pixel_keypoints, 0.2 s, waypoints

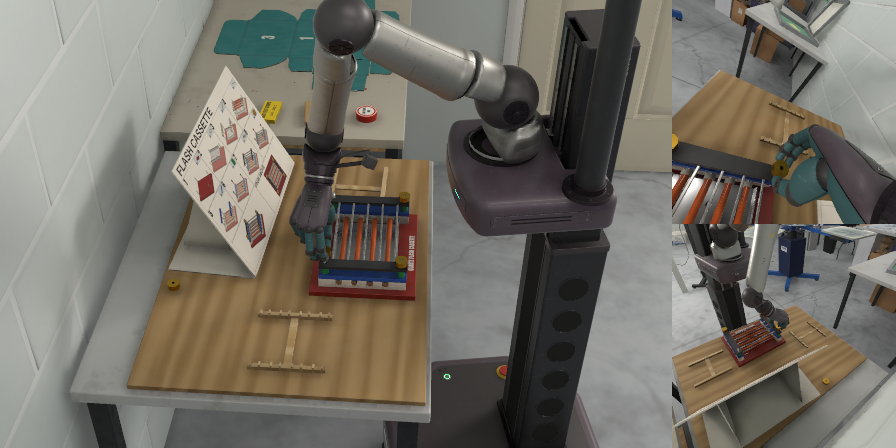R -24 52 1887, 12 78 62, -34 62 -71, 17, tips 15 31 124, 23 65 125, 6 62 125, -10 43 56, -22 42 51. Base. Camera 1345, -1 -78 -63

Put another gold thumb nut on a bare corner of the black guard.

R480471503489536500486547505t501511497i499493498m500495498r500499500l500500500 B500500500
